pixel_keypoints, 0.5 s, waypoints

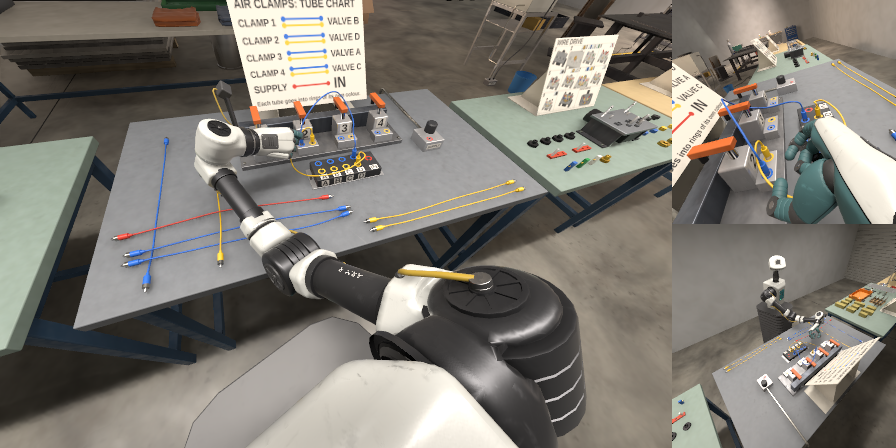R -142 -250 650, 3 -32 95, 100 1 -3, 13, tips 17 27 106, 17 67 107, 6 43 74, -10 40 66, -21 39 60. Base. Camera 504, 6 -58 -82

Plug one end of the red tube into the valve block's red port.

R433335532427357523441351535t500499500i499500500m500500500r500500500l500500500 B500500500
